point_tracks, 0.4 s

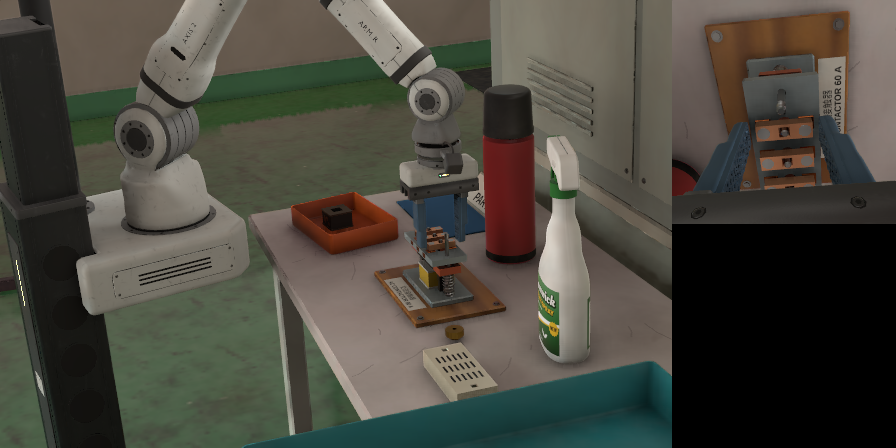R 162 18 1731, 6 93 35, -96 15 -22, 51. Camera 1553, -8 -93 -36
0: (437.5, 160.9, 1.688)
1: (461.7, 231.4, 1.738)
2: (418.1, 238.4, 1.723)

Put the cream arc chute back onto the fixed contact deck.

0: (437.5, 139.6, 1.637)
1: (468.3, 211.9, 1.690)
2: (411.5, 220.9, 1.670)
